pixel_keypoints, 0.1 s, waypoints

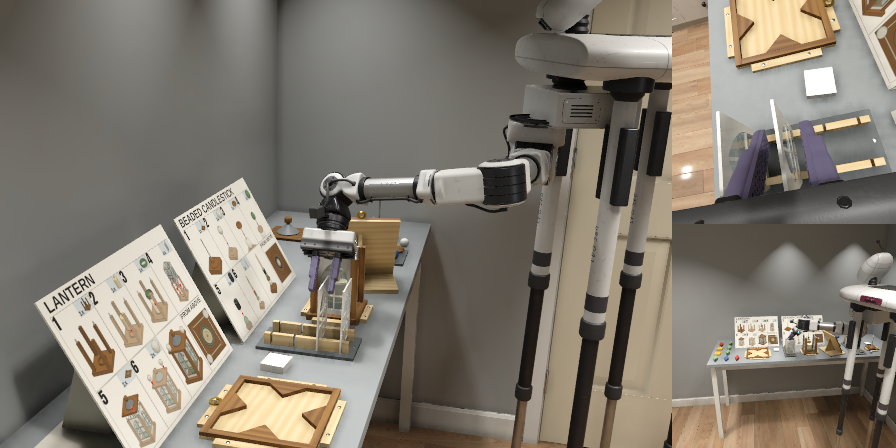R -30 130 1449, -16 91 -38, -98 -8 20, 30. Base. Camera 672, 3 -96 -28

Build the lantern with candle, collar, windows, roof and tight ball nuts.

R494518499490597501480596497 B500500500
